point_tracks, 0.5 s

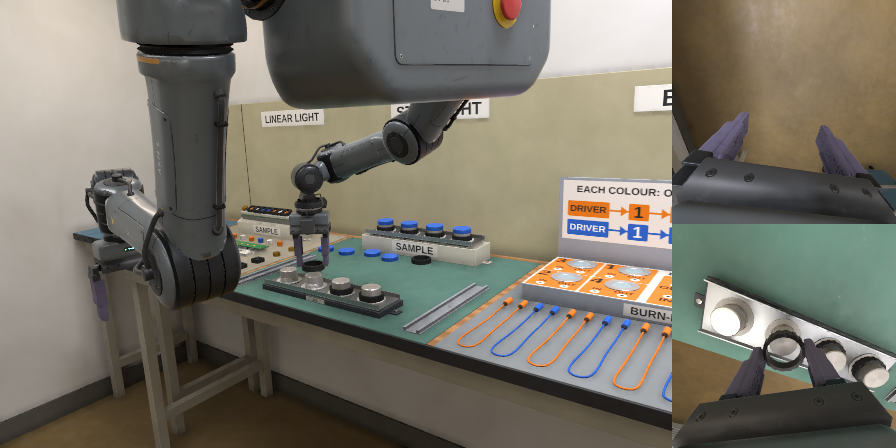R -58 92 1315, 6 98 21, 99 -3 -14, 55. L -363 144 946, 6 98 21, -77 18 -61, 94. Base. Camera 450, -6 -98 -21
0: (308.6, 212.6, 1.290)
1: (297.1, 260.0, 1.320)
2: (326.9, 259.4, 1.310)
10: (122.7, 238.5, 0.920)
11: (99.3, 312.3, 0.911)
12: (163.4, 295.0, 0.980)
base: (0.000, 0.000, 0.000)

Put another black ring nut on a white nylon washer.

0: (308.8, 214.4, 1.290)
1: (298.1, 261.7, 1.320)
2: (325.9, 261.3, 1.310)
10: (122.7, 238.6, 0.920)
11: (99.3, 312.4, 0.911)
12: (163.4, 295.0, 0.980)
